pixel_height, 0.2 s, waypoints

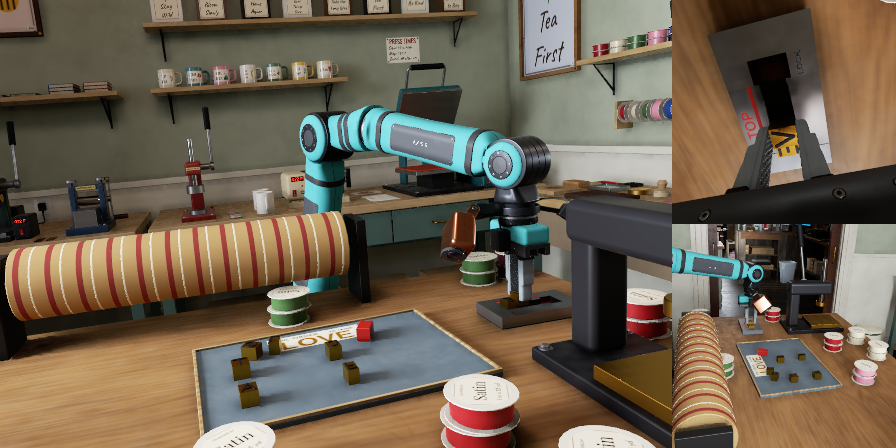R 296 300 896, 0 100 0, 23 0 -97, 25. Base. Camera 346, -1 17 99, 100 8 0

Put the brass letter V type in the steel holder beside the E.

R518293040500500500475 B500500500
